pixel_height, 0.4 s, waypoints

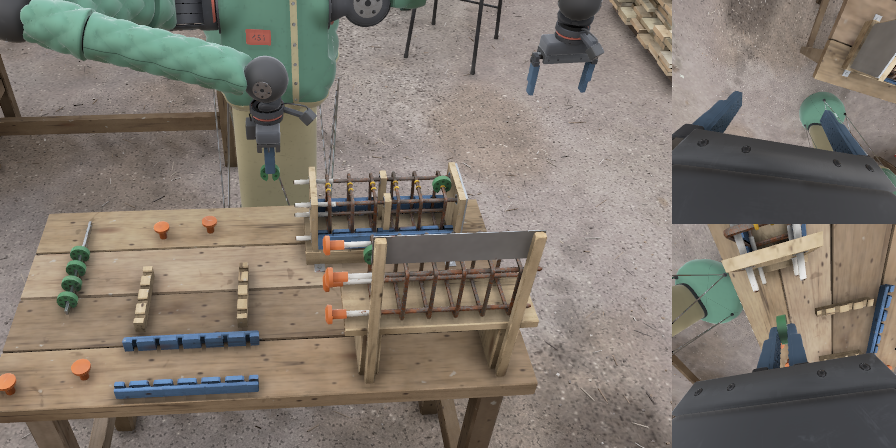R -125 922 1186, 0 100 -1, 8 -1 -100, 11. L 505 825 1356, 0 100 0, -99 0 -13, 110. Base. Camera 1154, 1 68 74, 100 -2 0

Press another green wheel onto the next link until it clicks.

R339159240500500499489 L556086329 B500500500
